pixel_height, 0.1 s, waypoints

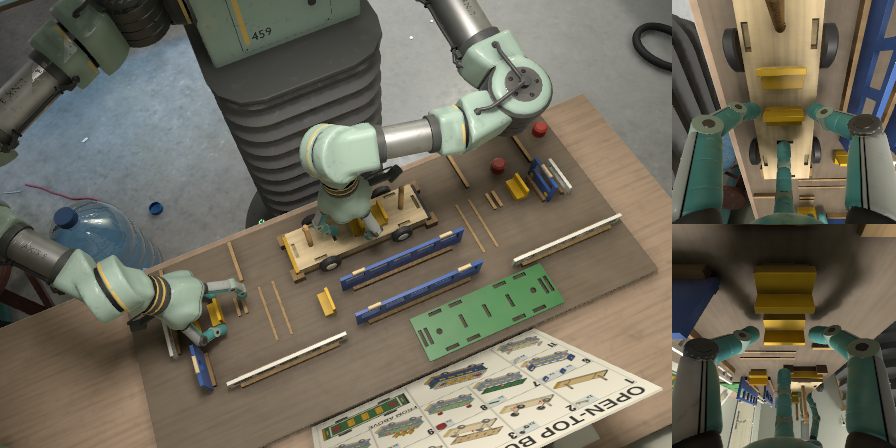R -282 862 271, 40 90 16, 9 -21 97, 64, tips 0 -40 147, 35 20 146, -35 20 146. L -49 843 418, 5 100 2, 77 -2 -64, 58, tips 0 38 147, 33 -19 147, -30 -17 146. Base. Camera 914, -8 89 44, 100 9 0

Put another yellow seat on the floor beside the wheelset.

R222305052500500500501t500500500i500500500m500500500 L351221071500500500502t500500500i500500500m498498501 B500501500
